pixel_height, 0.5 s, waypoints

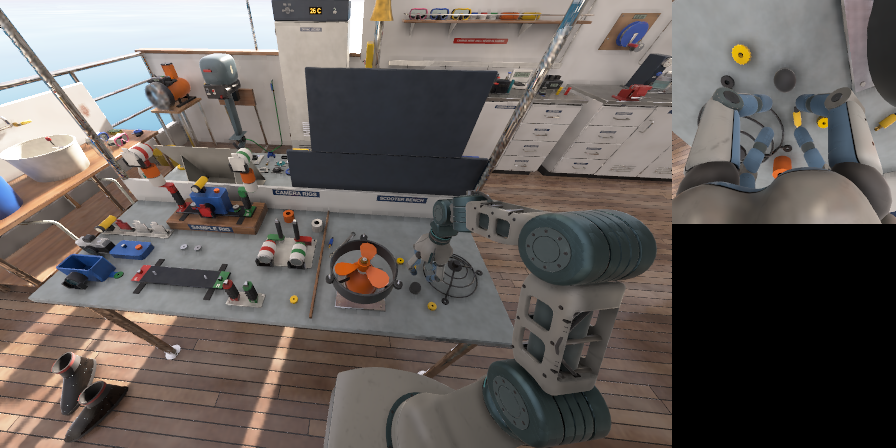R 301 650 434, 0 100 0, -27 0 96, 49, tips 0 -34 157, 34 0 157, 0 34 158, -34 0 158. Base. Head 9 45. Camera 735, 0 71 71, 100 0 0

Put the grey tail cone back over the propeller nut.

R422271099500500500501i500500500m500500499r500500499 B500500500
